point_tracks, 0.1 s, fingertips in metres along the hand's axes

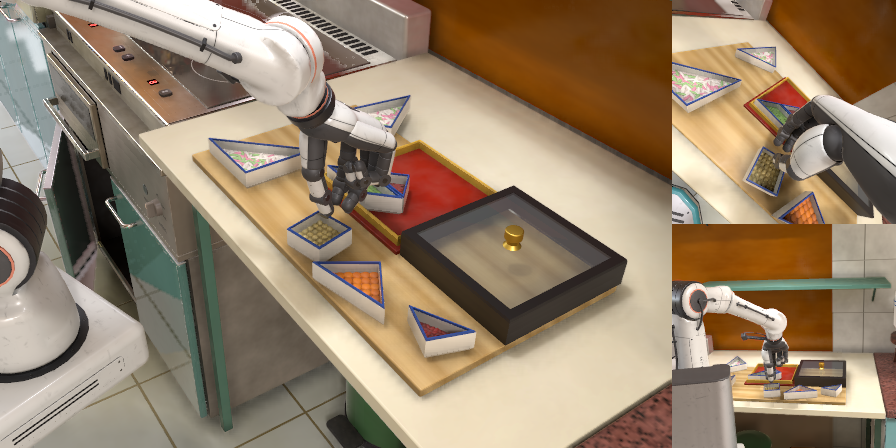R -1 -34 1109, -5 83 56, 69 -37 62, 12, tips 21 50 176, 34 83 178, 9 83 178, -14 57 94, -30 55 85. Base. Camera 709, 1 -81 -59
0: (338.3, 126.3, 1.042)
1: (326.5, 203.8, 1.099)
2: (341.4, 196.2, 1.119)
3 thumb: (0.021, 0.050, 0.176)
4 index: (0.034, 0.083, 0.178)
5 middle: (0.009, 0.083, 0.178)
6 ring: (-0.014, 0.057, 0.094)
7 little: (-0.030, 0.055, 0.085)
base: (0.000, 0.000, 0.000)

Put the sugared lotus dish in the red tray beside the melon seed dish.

0: (337.9, 128.1, 1.043)
1: (325.8, 205.7, 1.099)
2: (340.7, 198.2, 1.119)
5 middle: (0.009, 0.083, 0.177)
6 ring: (-0.014, 0.058, 0.094)
